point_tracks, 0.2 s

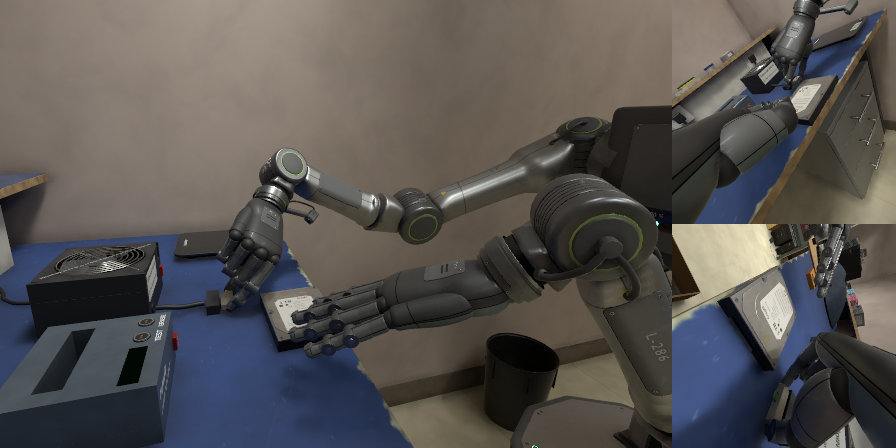R -172 118 613, -56 83 4, 33 26 -91, 30, tips 17 22 148, 17 87 149, 7 54 75, -12 51 66, -26 50 61. L 77 166 431, -16 92 37, 94 25 -23, 53, tips 66 -109 81, 41 -173 112, 7 -187 116, -27 -175 112, -58 -146 99. Camera 1049, 2 -96 -27
0: (272.1, 234.2, 0.608)
1: (231.6, 286.8, 0.636)
2: (233.7, 299.9, 0.590)
3: (0.017, 0.022, 0.148)
4: (0.017, 0.087, 0.149)
5: (0.007, 0.054, 0.075)
6: (-0.012, 0.051, 0.066)
7: (-0.026, 0.050, 0.061)
10: (425.3, 275.6, 0.387)
11: (431.3, 373.9, 0.423)
12: (370.5, 353.0, 0.439)
13: (0.066, -0.109, 0.081)
14: (0.041, -0.173, 0.112)
15: (0.007, -0.187, 0.116)
16: (-0.027, -0.175, 0.112)
17: (-0.058, -0.146, 0.099)

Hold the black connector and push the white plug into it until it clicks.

0: (269.6, 234.1, 0.607)
1: (229.3, 288.8, 0.627)
2: (230.6, 297.8, 0.595)
3: (0.020, 0.060, 0.137)
4: (0.023, 0.051, 0.137)
5: (0.007, 0.053, 0.075)
6: (-0.012, 0.052, 0.066)
10: (425.2, 275.5, 0.387)
11: (431.6, 373.9, 0.423)
12: (370.0, 352.7, 0.439)
13: (0.065, -0.108, 0.081)
14: (0.041, -0.174, 0.111)
16: (-0.027, -0.176, 0.112)
17: (-0.059, -0.147, 0.098)
